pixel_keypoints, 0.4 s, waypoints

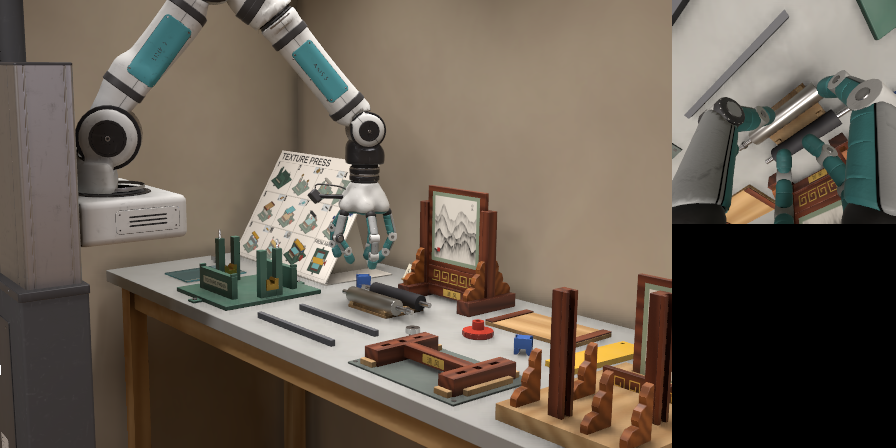R 53 63 1864, -2 98 18, 84 -8 54, 42, tips 0 -28 146, 60 -19 147, 17 23 147, -17 24 146, -59 -19 146. Base. Camera 494, 0 -99 -17

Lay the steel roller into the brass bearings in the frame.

R533469496520561494546555498t500499500i500500500m500500500r500500500l500500500
